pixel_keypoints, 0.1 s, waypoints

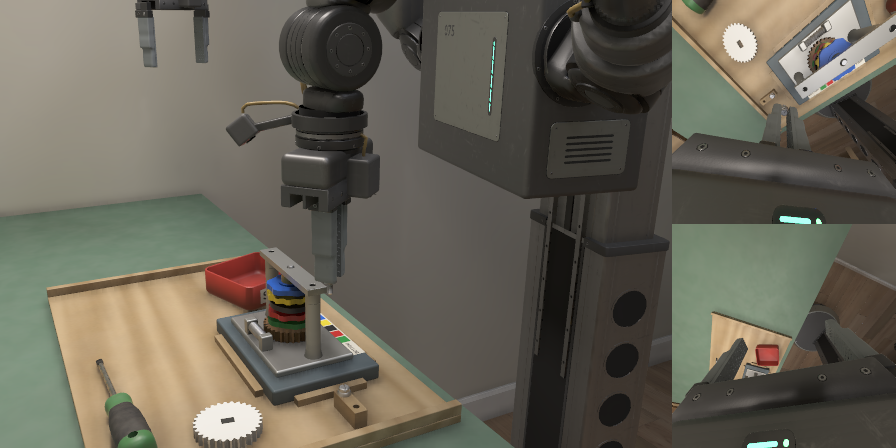R -257 -270 1088, 0 96 30, 49 -26 83, 110. L -6 42 660, 0 95 31, 40 -28 87, 9. Camera 1239, 0 -95 -30

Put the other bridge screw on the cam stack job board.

R336139500 L518481454522656450511669463
